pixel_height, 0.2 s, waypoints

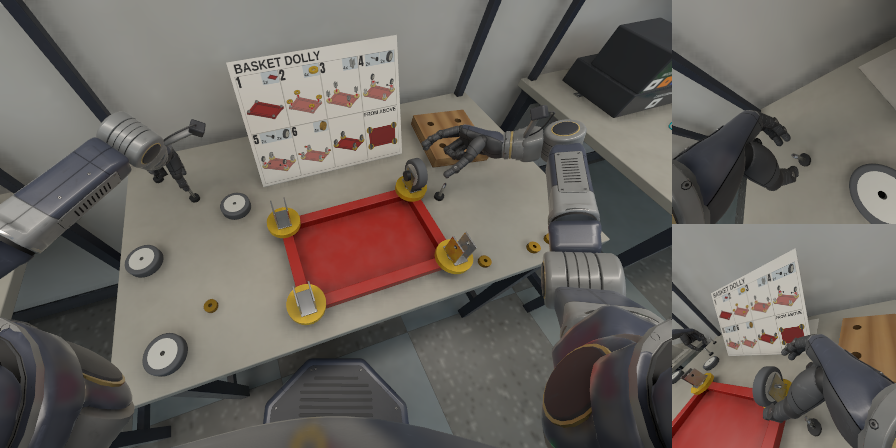R 243 476 493, -83 49 -28, -32 0 95, 85, tips 15 -3 124, 24 96 126, 6 97 125, -10 40 66, -22 40 59. L -377 518 463, 1 100 0, 54 -1 -84, 40, tips 15 -19 124, 24 -74 126, 6 -74 125, -10 -40 66, -22 -39 59. Base. Head 0 57. Camera 600, 0 84 54, 100 0 0

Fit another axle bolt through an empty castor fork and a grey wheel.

R437157123500500500501t501500500i500501500m500500500r500500500l500500500 L181180075500500501500t500500500i500500500m500500500r500500500l500500500 B500500500
